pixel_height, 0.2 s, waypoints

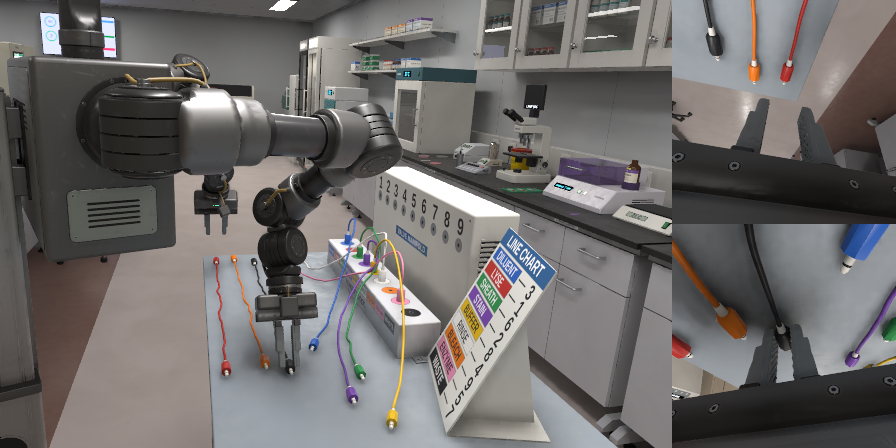R -64 498 892, 11 89 -44, 97 0 25, 15. L -312 408 1430, -10 90 43, -97 0 -22, 32. Base. Camera 519, 1 25 97, 100 -5 0

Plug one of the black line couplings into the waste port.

R293335061501499500485 L215228112 B500500500
